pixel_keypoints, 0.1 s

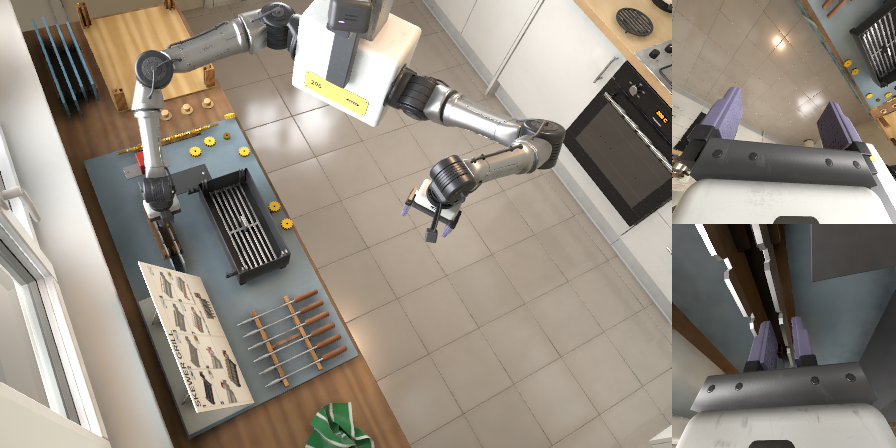R -534 -18 1689, -16 47 87, 88 -34 34, 22. L 213 -14 1266, -16 46 87, -88 -47 9, 94. Base. Camera 2454, 16 -46 -87

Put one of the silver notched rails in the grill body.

R326465508327496510333492505 L606450500 B500500500
